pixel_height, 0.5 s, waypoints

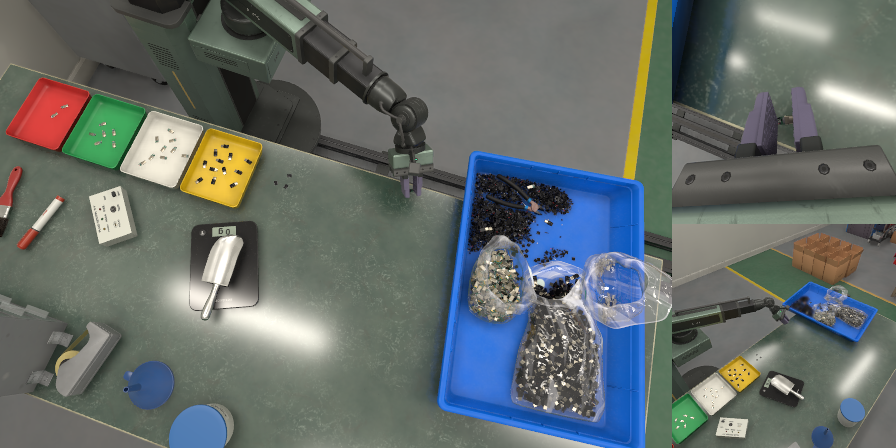R 179 931 373, 11 72 -69, -99 0 -16, 18. Base. Camera 992, -1 96 29, 100 1 0

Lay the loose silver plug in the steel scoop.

R369196097471510497482 B500500500
